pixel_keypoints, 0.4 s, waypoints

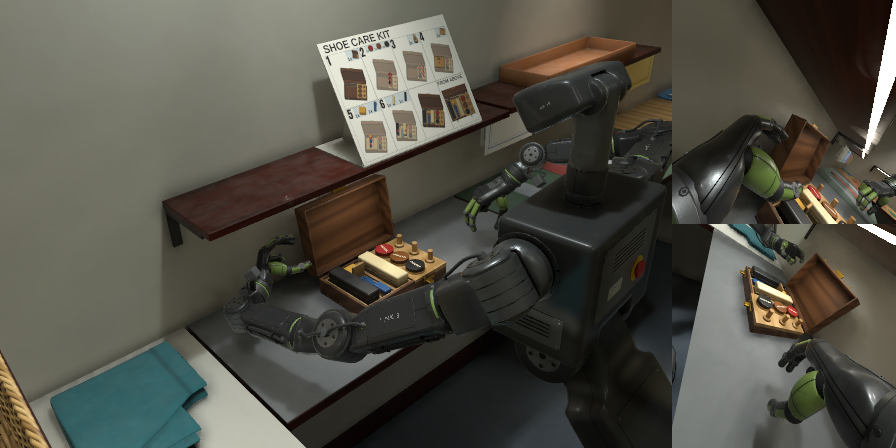R 405 4 1649, -3 88 47, -100 1 -9, 50, tips 15 14 124, 24 79 125, 7 79 125, -10 40 66, -22 38 59. L -92 68 1465, 84 -25 48, 51 66 -56, 67, tips 14 -6 124, 24 -87 125, 7 -88 125, -10 -40 66, -22 -39 60. Base. Camera 913, -6 -87 -48

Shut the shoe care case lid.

R654441500661500500634501500t500500500i500500500m500500500r500500500l500500500 L417557528469537523447509528t500501500i500499500m500500500r500500500l500500500 B500500500
